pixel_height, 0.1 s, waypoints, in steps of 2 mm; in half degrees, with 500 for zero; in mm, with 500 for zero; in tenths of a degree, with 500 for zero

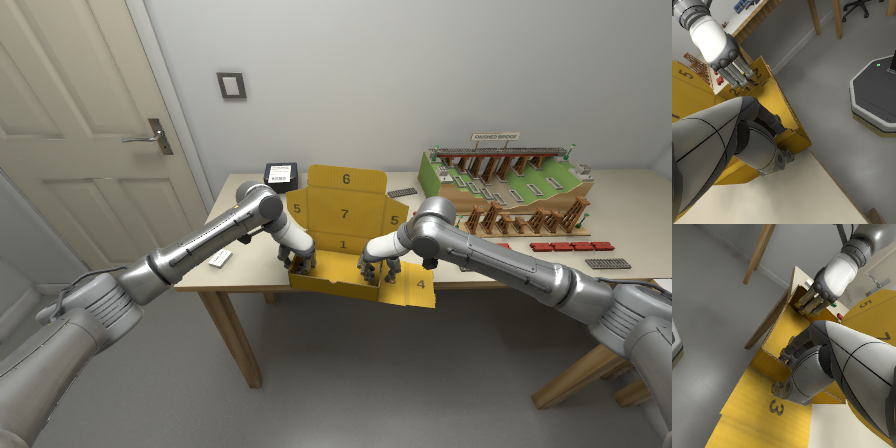R 113 589 459, 8 100 3, -97 7 22, 26, tips 15 29 134, 25 71 135, 6 71 135, -11 72 131. L -110 598 491, -15 99 3, -98 -15 16, 3, tips 17 -41 133, 25 -60 133, 6 -61 133, -11 -61 131. Base. Camera 1480, 0 66 75, 100 0 0

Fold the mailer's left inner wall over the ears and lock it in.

R380266466499509500504t499497500i500504500m500504500r500504500 L295270439500500500497t494464480i498510496m499507497r500504498 B500500500
